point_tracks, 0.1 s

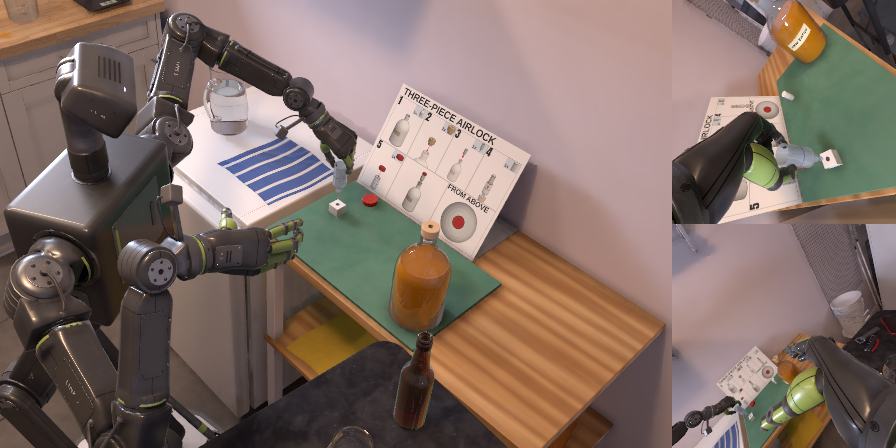R -119 -6 1172, 19 -36 91, 97 19 -12, 96, tips 15 -12 123, 21 106 124, 4 106 125, -13 107 122, -28 104 102. L 13 -143 1851, 14 57 81, -80 -42 43, 16, tips 15 -24 124, 15 -68 125, 7 -43 65, -10 -40 57, -21 -40 52. Base. Camera 1266, 5 -75 -66
0: (237.1, 248.8, 1.063)
1: (225.8, 212.4, 1.180)
2: (295.6, 226.4, 1.165)
3: (0.015, -0.012, 0.123)
4: (0.021, 0.106, 0.124)
5: (0.004, 0.106, 0.125)
6: (-0.013, 0.107, 0.122)
7: (-0.028, 0.104, 0.102)
10: (333.5, 134.6, 1.754)
11: (334.3, 163.6, 1.859)
12: (345.8, 169.1, 1.843)
13: (0.015, -0.024, 0.124)
14: (0.015, -0.068, 0.125)
15: (0.007, -0.043, 0.065)
16: (-0.010, -0.040, 0.057)
17: (-0.021, -0.040, 0.052)
base: (0.000, 0.000, 0.000)

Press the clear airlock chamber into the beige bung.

0: (236.9, 248.8, 1.063)
1: (225.6, 212.4, 1.180)
2: (295.4, 226.3, 1.165)
10: (333.5, 134.3, 1.753)
11: (336.7, 164.5, 1.855)
12: (343.4, 167.7, 1.846)
13: (0.018, -0.051, 0.116)
14: (0.019, -0.043, 0.117)
15: (0.007, -0.044, 0.063)
16: (-0.010, -0.041, 0.057)
17: (-0.021, -0.041, 0.052)
